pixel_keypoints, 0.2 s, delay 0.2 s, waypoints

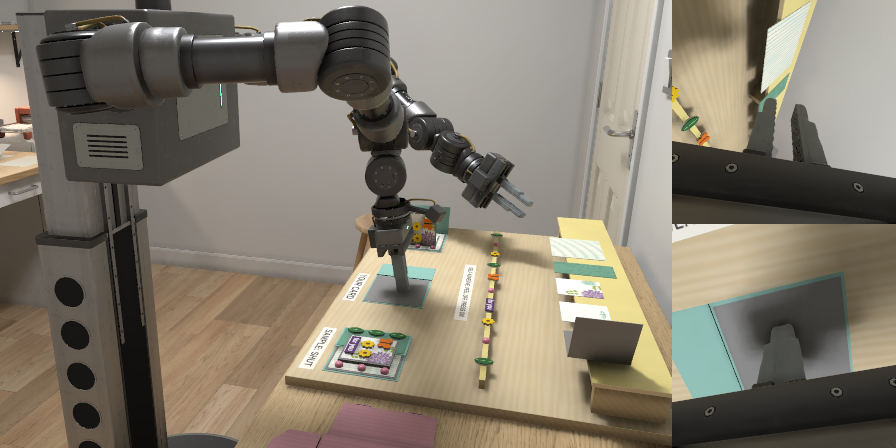R 121 110 1127, 17 95 25, -27 29 -92, 0. L 376 -34 1244, 60 59 -54, 45 -81 -39, 17. Base. Camera 474, 0 -95 -30

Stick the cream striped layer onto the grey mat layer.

R557485495567575497565583493 L648442495696480495686502495 B500500500
